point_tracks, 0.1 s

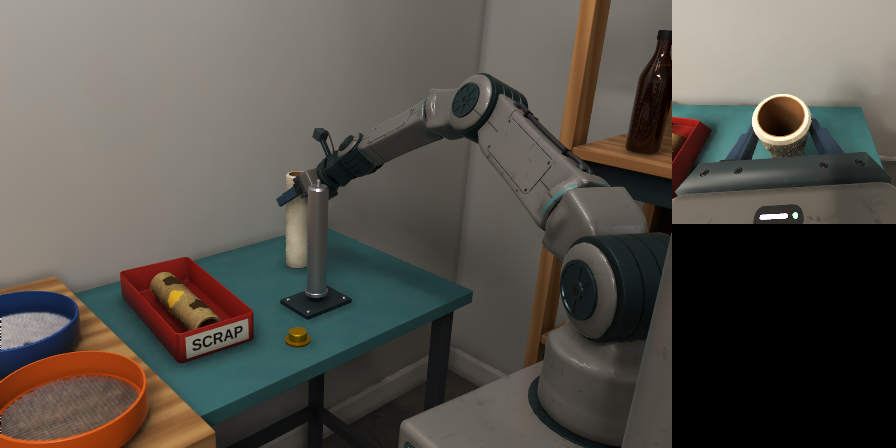R -93 -62 1411, -63 35 69, 66 -24 71, 70. Camera 603, 3 -94 -35
0: (326.7, 174.6, 1.327)
1: (279.8, 199.9, 1.378)
2: (307.7, 191.8, 1.443)

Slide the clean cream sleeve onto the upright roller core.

0: (326.1, 175.0, 1.329)
1: (279.4, 200.2, 1.380)
2: (307.3, 192.0, 1.445)
